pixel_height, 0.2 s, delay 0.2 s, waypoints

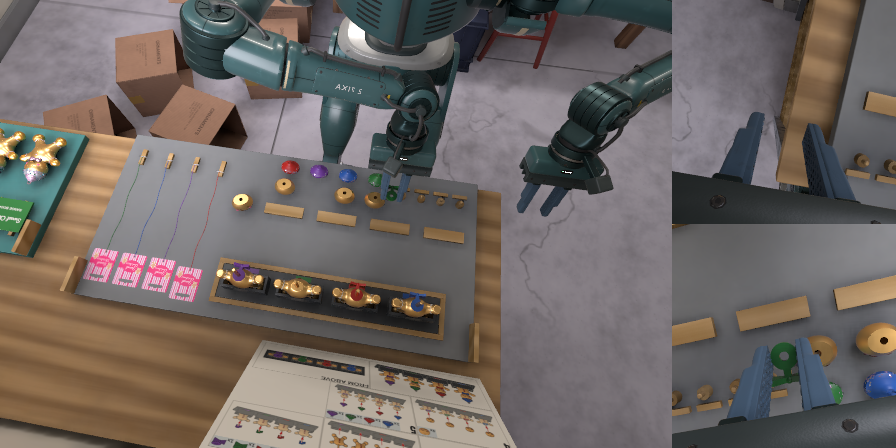R 114 646 309, -5 94 -34, -99 0 16, 21. L 383 634 275, -5 93 -36, -99 1 16, 34. Base. Camera 746, 0 94 35, 100 -1 0

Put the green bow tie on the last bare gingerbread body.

R356218123500501500479 L533206111 B500501500
